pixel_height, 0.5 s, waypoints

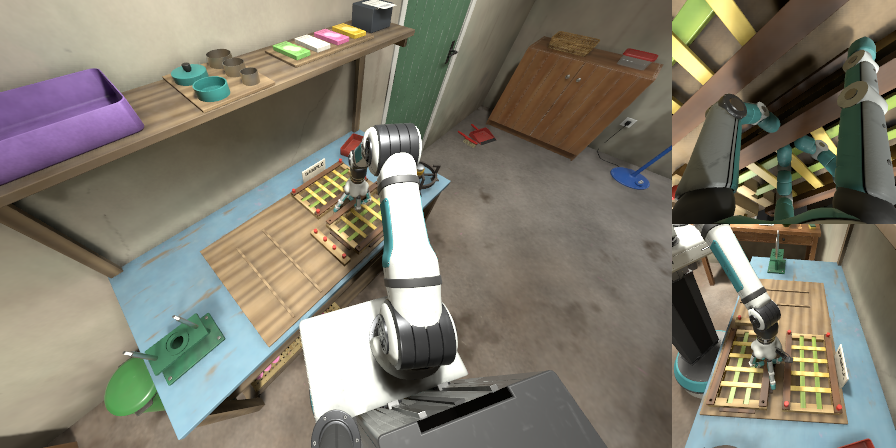R 89 831 710, 0 100 0, 69 0 -72, 26, tips 0 -21 132, 100 -33 140, 12 17 132, -12 17 132, -95 -31 143. Base. Camera 881, 0 82 58, 100 0 0

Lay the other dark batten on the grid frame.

R354204040499500501485t500506496i500500500m501492496r499494497l500500500
